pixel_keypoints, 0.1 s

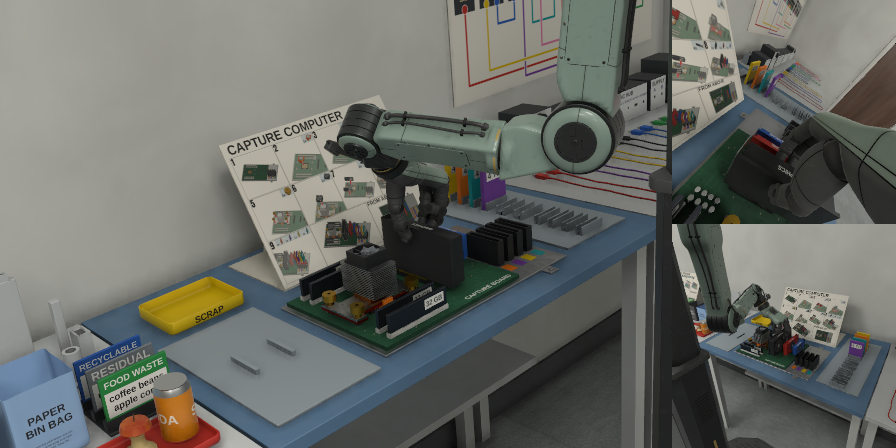R 145 7 1565, 9 89 46, 76 -36 55, 30, tips 19 31 148, 31 80 150, 9 81 150, -13 52 68. Base. Camera 1493, -11 -93 -36

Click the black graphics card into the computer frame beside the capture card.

R576413500572510503586500497t503527492i498485496m499487495r500500500 B500500500
